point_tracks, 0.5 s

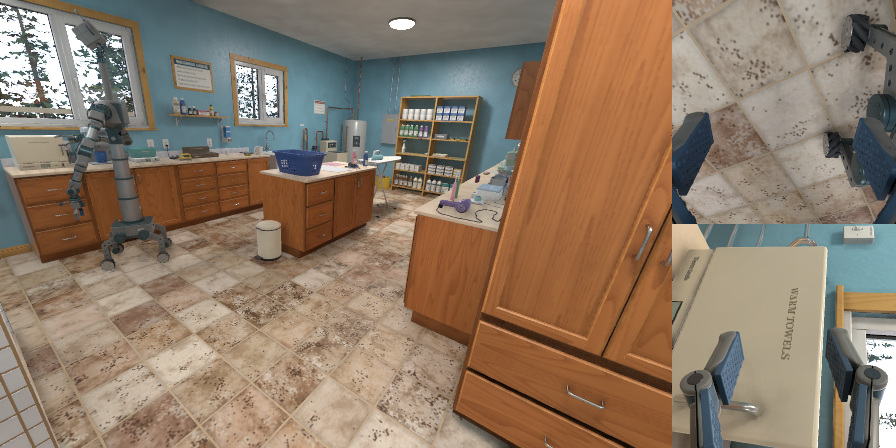R -2522 -754 2543, -91 26 -32, -11 -91 -41, 60. L -2029 -49 2224, -4 94 34, -43 -32 84, 96. Base. Camera 1384, 4 -94 -34
0: (73.3, 137.9, 2.582)
1: (59.5, 144.5, 2.559)
2: (55.0, 135.4, 2.526)
10: (75.4, 202.3, 2.183)
11: (82.0, 214.7, 2.273)
12: (77.0, 219.1, 2.175)
base: (0.000, 0.000, 0.000)

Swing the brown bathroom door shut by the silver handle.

0: (73.3, 138.0, 2.583)
1: (59.6, 144.6, 2.561)
2: (55.0, 135.5, 2.528)
10: (75.5, 202.2, 2.184)
11: (82.1, 214.6, 2.273)
12: (77.1, 219.1, 2.175)
base: (0.003, 0.008, 0.064)
